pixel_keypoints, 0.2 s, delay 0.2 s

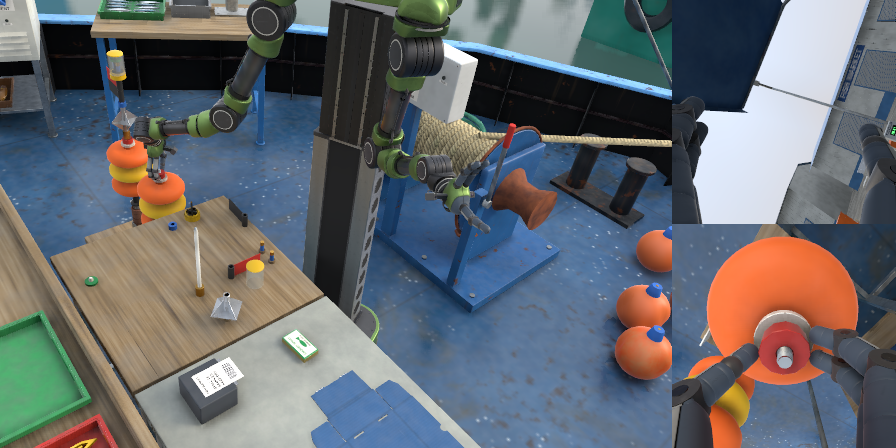R -681 -198 2228, -9 78 61, -16 60 -79, 43, tips 0 -30 145, 12 29 146, -12 29 146. L 334 -63 1323, 30 5 -95, 10 99 9, 126, tips 0 75 145, 12 -74 147, -12 -74 147. Base. Camera 2178, 10 -77 -63

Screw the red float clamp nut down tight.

R320382500319417495328425506t500504500i500496500m500495500 L618457500647505500642410500 B500500500
